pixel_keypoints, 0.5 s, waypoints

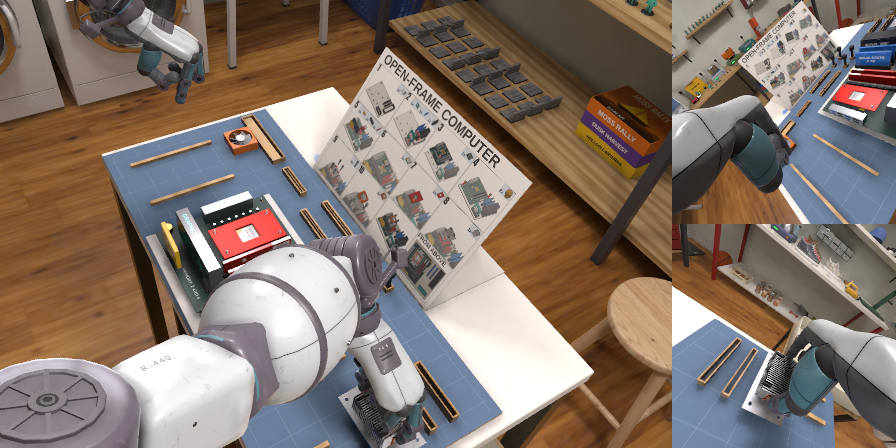R 70 272 901, -9 66 74, 53 66 -53, 46, tips 22 13 153, 22 104 155, 9 54 81. L -304 -251 1185, -8 66 75, -99 2 -12, 0, tips 30 -54 100, 26 -60 154, 8 -54 93. Camera 926, 8 -66 -75

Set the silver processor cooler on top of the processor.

R547626455523678454548715465t503540492i504460492m500502497 L335224499337305500348306500t501500501i500500500m500500501
